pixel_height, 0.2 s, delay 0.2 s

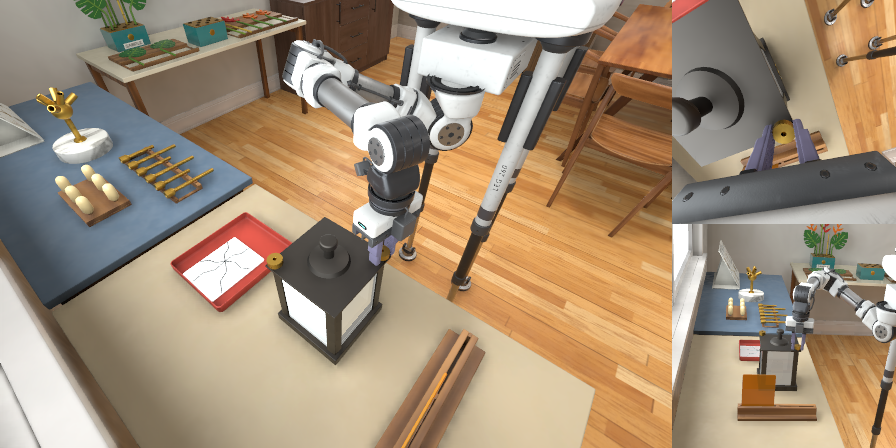R 81 459 379, 0 100 0, 77 0 64, 26. Base. Camera 662, 0 71 70, 100 1 0

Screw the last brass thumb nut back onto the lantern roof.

R381251204500500500512 B500500500
